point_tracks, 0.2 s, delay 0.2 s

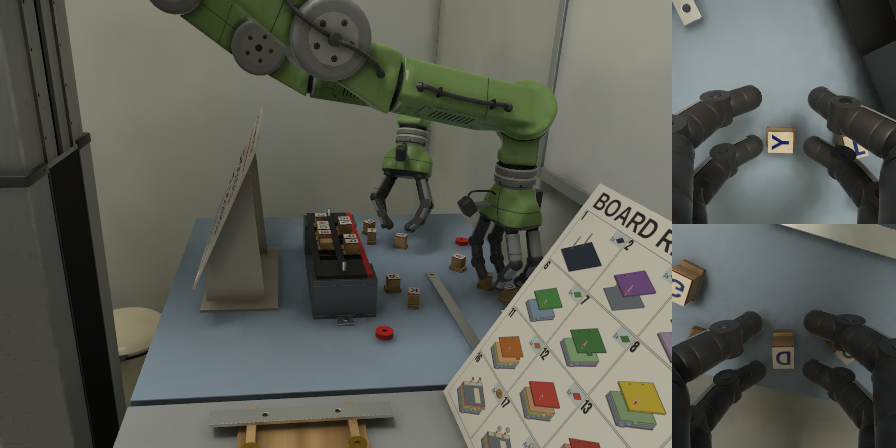R 259 80 884, -2 93 36, -39 -34 86, 25, tips 18 -20 147, 18 20 147, -18 20 146, -18 -21 146. L 120 -1 1073, -14 99 0, -94 -14 31, 28, tips 19 22 147, 18 -22 147, -18 -22 146, -18 22 146. Base. Camera 434, 2 -93 -36
0: (510.4, 201.5, 0.841)
1: (509.3, 280.0, 0.865)
2: (491.0, 268.1, 0.903)
3: (0.018, -0.020, 0.147)
4: (0.018, 0.020, 0.147)
5: (-0.018, 0.020, 0.146)
6: (-0.018, -0.021, 0.146)
10: (407.3, 160.0, 1.073)
11: (385.9, 220.7, 1.080)
12: (410.7, 224.1, 1.065)
13: (0.019, 0.022, 0.147)
14: (0.018, -0.022, 0.147)
15: (-0.018, -0.022, 0.146)
16: (-0.018, 0.022, 0.146)
base: (0.000, 0.000, 0.000)

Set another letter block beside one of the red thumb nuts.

0: (509.5, 213.8, 0.848)
1: (508.8, 291.3, 0.872)
2: (491.1, 279.0, 0.911)
10: (407.3, 160.0, 1.073)
11: (386.0, 220.7, 1.080)
12: (410.7, 224.1, 1.065)
13: (0.019, 0.023, 0.147)
